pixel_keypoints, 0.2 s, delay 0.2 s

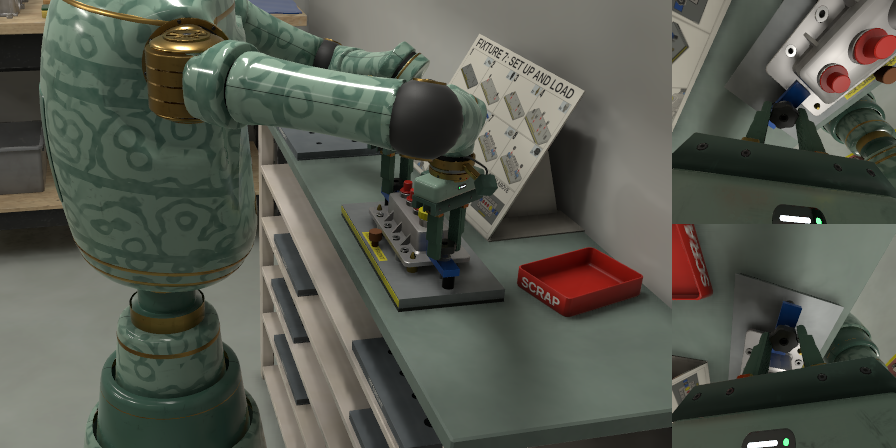R 166 34 1399, -2 91 42, -73 27 -63, 36. L 107 -72 1623, -3 91 42, -72 27 -63, 34. Base. Camera 691, 3 -91 -42

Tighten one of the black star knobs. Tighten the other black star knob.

R612423499612529490601533509 L563343500554441507562437493
